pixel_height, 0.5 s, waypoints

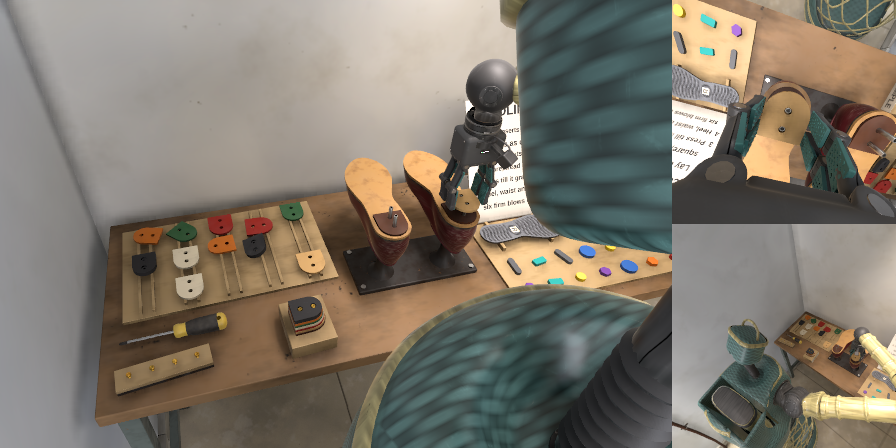R 276 606 764, 0 100 0, -96 0 -27, 58. Base. Camera 822, 2 67 74, 100 -3 0

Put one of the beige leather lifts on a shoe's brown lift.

R463193214500500500494 B500500500
